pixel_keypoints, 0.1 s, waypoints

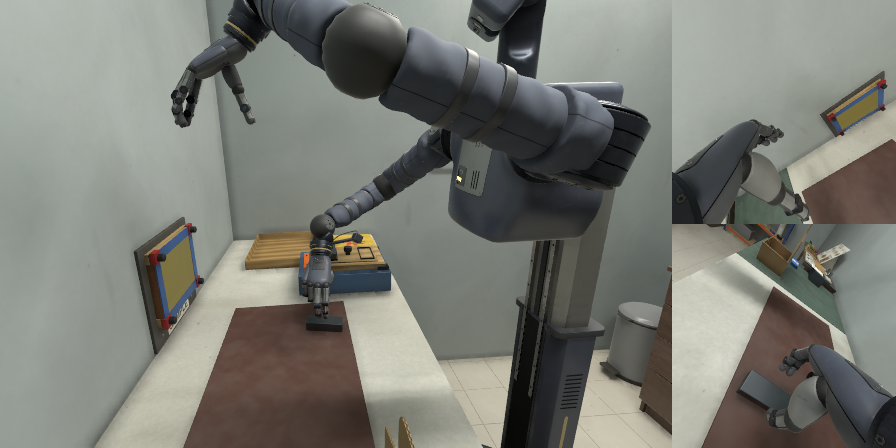R -31 225 947, 3 96 28, -13 28 -95, 58, tips 15 10 124, 24 83 126, 7 83 126, -10 40 66, -21 39 60. L -219 -194 640, 3 96 28, 100 -5 7, 96, tips 15 12 123, 21 -106 124, 4 -106 125, -13 -107 122, -28 -104 102. Camera 556, -3 -96 -28

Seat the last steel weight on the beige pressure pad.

R486576511490627504486645517t500507500i500494500m500492500r500500500l499500499 L373235501
